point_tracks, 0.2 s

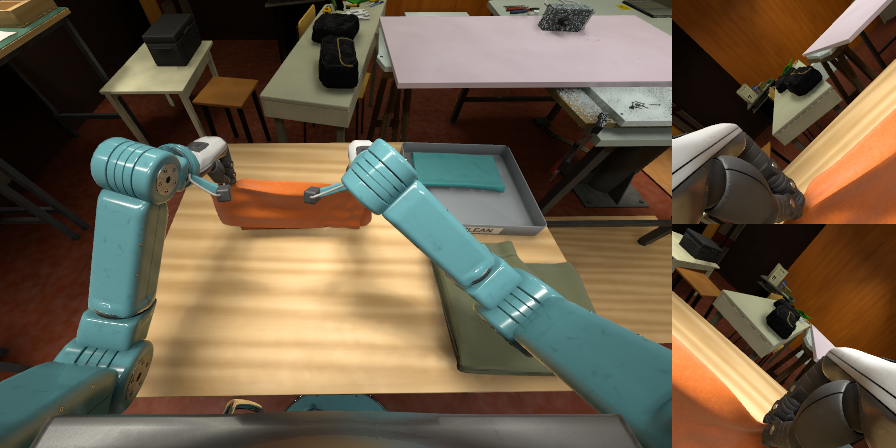R 42 -84 537, 1 35 93, 4 -93 35, 0, tips 16 38 125, 22 48 125, 5 47 125. L -218 -92 543, 1 36 93, -4 93 -35, 0, tips 13 -42 125, 21 -46 124, 7 -52 126. Base. Head 0 55. Camera 1302, 0 -57 -82
0: (360.7, 143.6, 0.425)
1: (355.9, 185.7, 0.533)
2: (356.1, 177.0, 0.540)
3: (0.016, 0.038, 0.125)
4: (0.022, 0.048, 0.125)
5: (0.005, 0.047, 0.125)
10: (200.0, 139.9, 0.431)
11: (227.4, 182.3, 0.539)
12: (229.2, 173.7, 0.546)
13: (0.013, -0.042, 0.125)
14: (0.021, -0.046, 0.124)
15: (0.007, -0.052, 0.126)
base: (0.000, 0.000, 0.000)
head: (0.000, 0.961)

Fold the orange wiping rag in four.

0: (360.6, 146.6, 0.427)
1: (355.8, 187.4, 0.536)
2: (356.0, 178.7, 0.543)
3: (0.019, 0.075, 0.107)
4: (0.018, 0.026, 0.113)
5: (0.005, 0.037, 0.119)
10: (200.7, 142.7, 0.433)
11: (227.9, 183.9, 0.542)
12: (229.7, 175.4, 0.549)
13: (0.020, -0.077, 0.107)
14: (0.018, -0.026, 0.113)
15: (0.005, -0.038, 0.119)
head: (-0.002, 0.960)
